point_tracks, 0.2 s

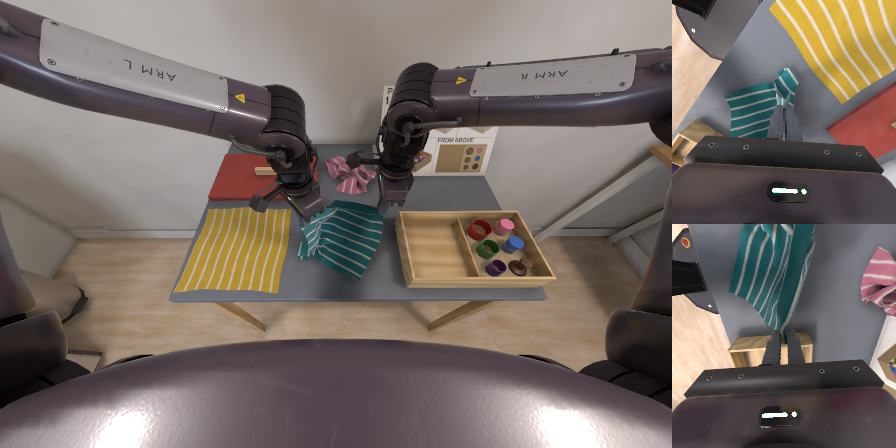R 118 -43 572, -2 55 83, -1 -84 55, 9. L -78 -8 556, 0 55 83, -65 -64 42, 2. Base. Head 0 56. Camera 628, 0 -55 -83
0: (392.2, 171.3, 0.472)
1: (382.1, 210.7, 0.564)
2: (380.7, 201.8, 0.580)
10: (296.5, 186.6, 0.456)
11: (301.0, 217.0, 0.561)
12: (306.3, 222.6, 0.551)
base: (0.000, 0.000, 0.000)
head: (0.001, 0.978)

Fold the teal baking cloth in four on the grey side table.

0: (396.6, 169.9, 0.451)
1: (385.6, 210.8, 0.544)
2: (384.1, 202.4, 0.558)
10: (292.1, 183.8, 0.438)
11: (297.6, 215.3, 0.543)
12: (302.0, 222.0, 0.533)
